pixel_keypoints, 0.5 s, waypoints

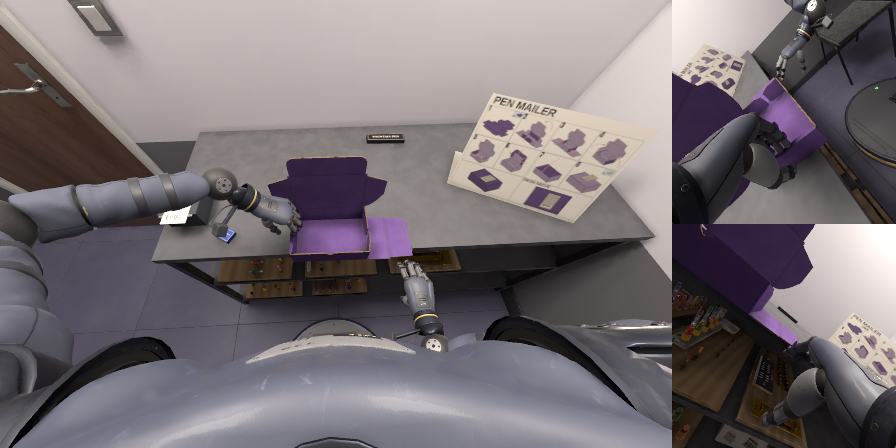R 207 179 697, -2 -3 100, -4 -100 -3, 94, tips 15 -8 124, 21 101 125, 4 101 125, -13 102 122, -28 99 105. L -148 22 651, 3 48 88, -100 -4 5, 26, tips 15 -26 125, 21 -67 126, 4 -67 125, -12 -68 121, -27 -69 110. Base. Head -3 60. Camera 1460, 0 -50 -87

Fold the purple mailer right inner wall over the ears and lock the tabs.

R572598577560596575561545545t500495499i500505499m500505500r500505500l499506497 L439481520439513516457513516t500500500i499508498m499480506r500500500l500500500 B500500500 E500500
